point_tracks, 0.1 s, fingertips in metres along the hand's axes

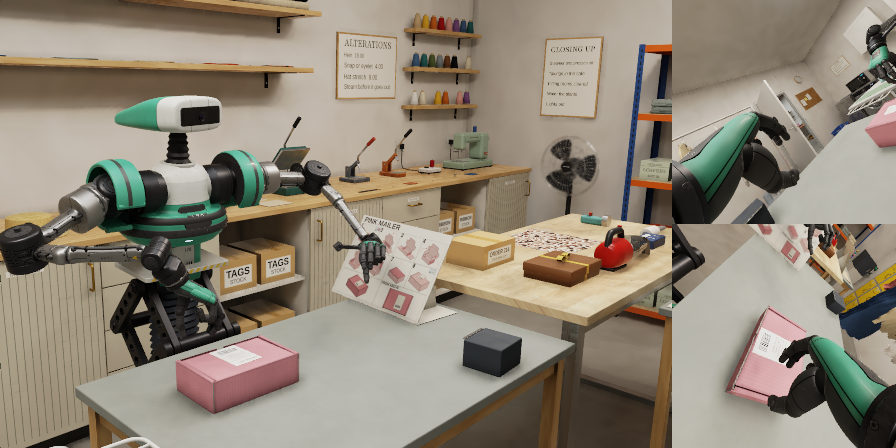R -324 250 1528, -5 99 15, 83 -4 55, 52, tips 15 13 125, 24 80 125, 6 80 125, -10 40 66, -22 39 59. L 89 138 1873, -2 74 -67, 0 67 74, 47, tips 15 -16 124, 24 -77 125, 6 -77 126, -10 -40 66, -21 -39 60. Base. Camera 726, 1 -98 -21
0: (197.5, 279.9, 1.509)
1: (181.4, 332.0, 1.508)
2: (210.8, 328.0, 1.548)
3 thumb: (0.015, 0.013, 0.125)
4 index: (0.024, 0.080, 0.125)
5 middle: (0.006, 0.080, 0.125)
6 ring: (-0.010, 0.040, 0.066)
7 little: (-0.022, 0.039, 0.059)
10: (365.5, 239.6, 1.954)
11: (365.6, 278.4, 1.898)
12: (366.3, 263.9, 1.849)
13 thumb: (0.015, -0.016, 0.124)
14 index: (0.024, -0.077, 0.125)
15 middle: (0.006, -0.077, 0.126)
16 ring: (-0.010, -0.040, 0.066)
17 little: (-0.021, -0.039, 0.060)
base: (0.000, 0.000, 0.000)

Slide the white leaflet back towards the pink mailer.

0: (168.3, 285.0, 1.469)
1: (157.9, 338.6, 1.479)
2: (188.7, 331.3, 1.514)
4 index: (0.024, 0.081, 0.126)
5 middle: (0.006, 0.081, 0.126)
7 little: (-0.021, 0.039, 0.059)
10: (365.6, 239.6, 1.954)
11: (365.7, 278.4, 1.898)
12: (366.4, 264.0, 1.849)
